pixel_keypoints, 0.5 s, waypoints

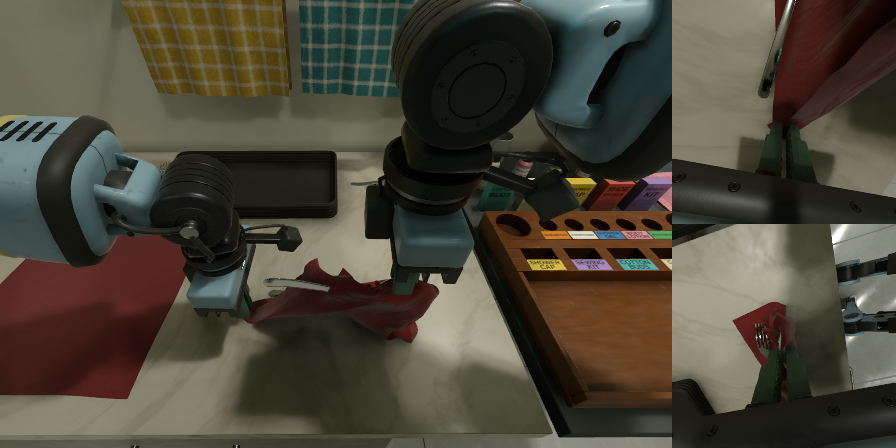R 71 58 311, 1 70 71, -4 71 -70, 8. L -140 124 433, -1 71 71, 0 71 -71, 7. Base. Head 0 45. Camera 1207, 0 -71 -71

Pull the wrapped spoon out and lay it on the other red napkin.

R589443495564562492567589502 L386553521403641511408613518 B500500500
